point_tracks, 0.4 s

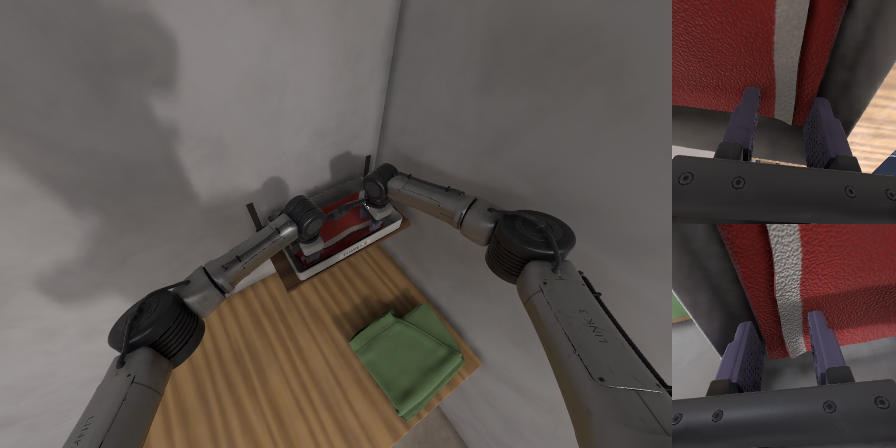R 108 -13 761, -4 55 84, -51 -73 45, 40. L -78 76 693, -4 54 84, 49 74 -46, 40. Base. Camera 958, 0 -61 -80
0: (376.4, 194.1, 0.661)
1: (374.9, 225.8, 0.748)
2: (363.9, 211.9, 0.775)
10: (305.0, 227.5, 0.592)
11: (312.4, 258.1, 0.679)
12: (303.3, 241.5, 0.707)
base: (0.000, 0.000, 0.000)

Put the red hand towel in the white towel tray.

0: (376.7, 189.1, 0.649)
1: (375.4, 222.4, 0.734)
2: (364.2, 208.6, 0.762)
10: (304.1, 222.8, 0.580)
11: (311.7, 255.0, 0.665)
12: (302.6, 238.4, 0.694)
